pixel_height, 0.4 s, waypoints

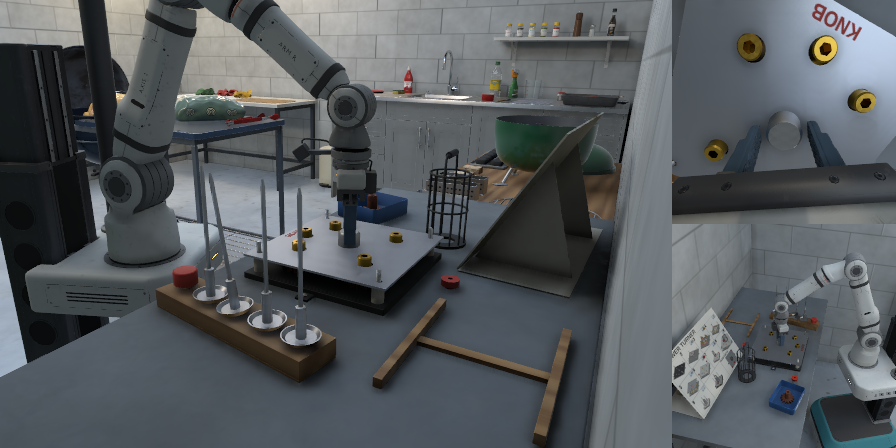R 28 297 852, 0 100 0, 1 0 100, 52. Base. Camera 356, 0 31 95, 100 -1 0

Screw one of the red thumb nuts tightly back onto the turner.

R363218088500501500489 B500500500
